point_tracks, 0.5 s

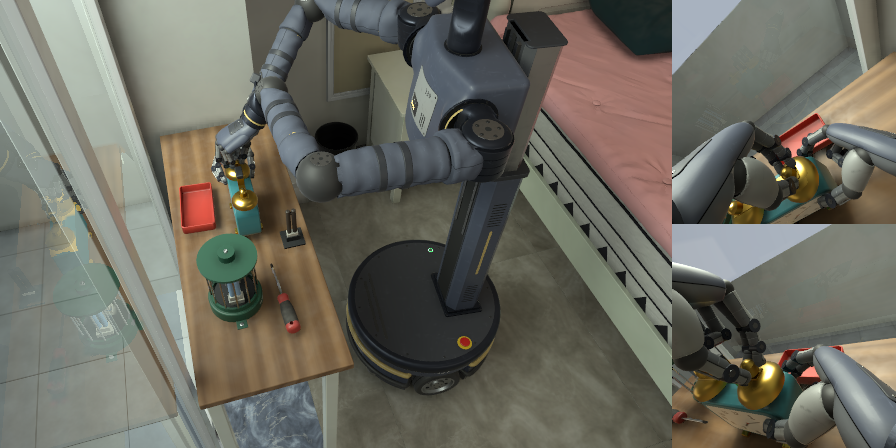R -254 -124 1455, 25 95 -19, -96 21 -19, 52, tips 16 13 124, 24 80 125, 7 80 125, -10 43 56, -22 42 51. L -249 -157 1397, -1 65 76, 96 -21 19, 9, tips 17 -34 124, 24 -58 125, 6 -58 125, -10 -40 61, -21 -39 55. Base. Camera 1124, 1 -64 -77
0: (227.0, 132.6, 1.478)
1: (250.5, 172.5, 1.462)
2: (222.9, 178.0, 1.448)
3: (0.016, 0.013, 0.124)
4: (0.024, 0.080, 0.125)
5: (0.007, 0.080, 0.125)
6: (-0.010, 0.043, 0.056)
7: (-0.022, 0.042, 0.051)
10: (228.1, 122.2, 1.305)
11: (240.5, 158.8, 1.399)
12: (229.0, 161.1, 1.394)
13: (0.017, -0.034, 0.124)
14: (0.024, -0.058, 0.125)
15: (0.006, -0.058, 0.125)
16: (-0.010, -0.040, 0.061)
17: (-0.021, -0.039, 0.055)
base: (0.000, 0.000, 0.000)

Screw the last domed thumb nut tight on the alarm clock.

0: (227.0, 132.9, 1.478)
1: (247.8, 173.4, 1.461)
2: (225.7, 177.7, 1.450)
3: (0.016, 0.043, 0.117)
4: (0.023, 0.066, 0.124)
5: (0.006, 0.065, 0.121)
10: (227.8, 122.6, 1.303)
11: (237.6, 161.9, 1.392)
12: (231.6, 158.6, 1.399)
13: (0.015, -0.046, 0.121)
14: (0.023, -0.053, 0.123)
15: (0.006, -0.052, 0.123)
16: (-0.010, -0.041, 0.057)
17: (-0.021, -0.040, 0.052)
